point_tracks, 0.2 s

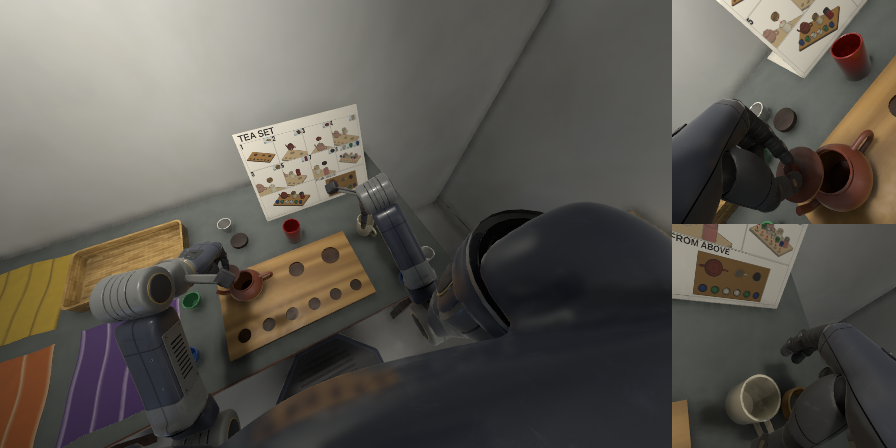R 95 -40 691, 0 56 83, 25 -80 54, 88, tips 15 -5 124, 23 98 125, 6 98 125, -10 40 66, -21 39 60. L -273 116 547, -1 55 83, 8 83 -55, 2, tips 16 -34 124, 16 -58 126, 6 -45 62, -10 -42 56, -22 -42 51. Base. Head -25 56. Camera 675, 0 -56 -83
0: (370.9, 182.6, 0.592)
1: (362.4, 224.3, 0.662)
2: (368.6, 197.1, 0.721)
3: (0.015, -0.005, 0.124)
4: (0.023, 0.098, 0.125)
5: (0.006, 0.098, 0.125)
6: (-0.010, 0.040, 0.066)
7: (-0.021, 0.039, 0.060)
10: (198.5, 247.9, 0.447)
11: (222.4, 274.8, 0.541)
12: (224.1, 266.2, 0.553)
13: (0.016, -0.034, 0.124)
14: (0.016, -0.058, 0.126)
15: (0.006, -0.045, 0.062)
16: (-0.010, -0.042, 0.056)
17: (-0.022, -0.042, 0.051)
base: (0.000, 0.000, 0.000)
head: (-0.435, 0.981)

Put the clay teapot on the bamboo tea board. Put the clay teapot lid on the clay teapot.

0: (372.0, 184.1, 0.600)
1: (363.2, 225.1, 0.670)
2: (369.6, 198.2, 0.729)
4: (0.024, 0.099, 0.125)
5: (0.007, 0.098, 0.125)
7: (-0.022, 0.039, 0.059)
10: (209.0, 249.9, 0.459)
11: (230.7, 275.5, 0.554)
12: (232.1, 267.9, 0.565)
13: (0.016, -0.041, 0.122)
14: (0.017, -0.051, 0.124)
15: (0.006, -0.045, 0.063)
16: (-0.011, -0.042, 0.056)
